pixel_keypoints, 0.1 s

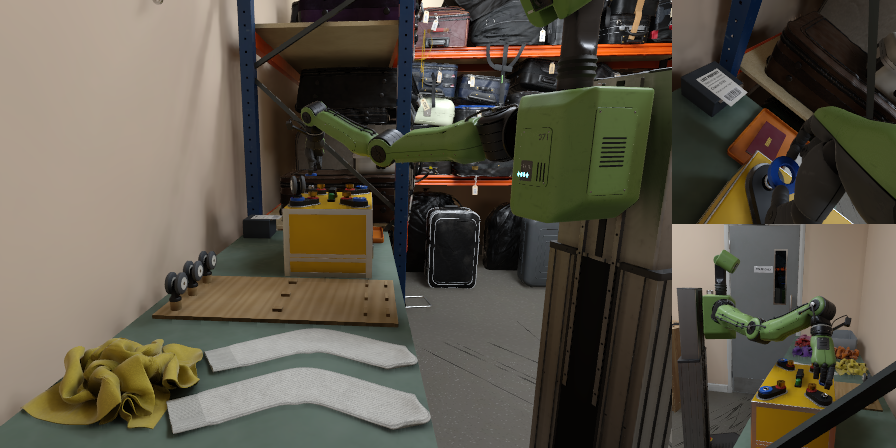R -87 -166 1445, -1 100 6, -1 -6 100, 20, tips 17 23 107, 17 70 108, 6 45 63, -10 43 56. Base. Camera 391, 0 -98 -20

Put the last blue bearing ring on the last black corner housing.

R474376500474427505475428494t500506498i501493497m500500500r500500500 B500500500
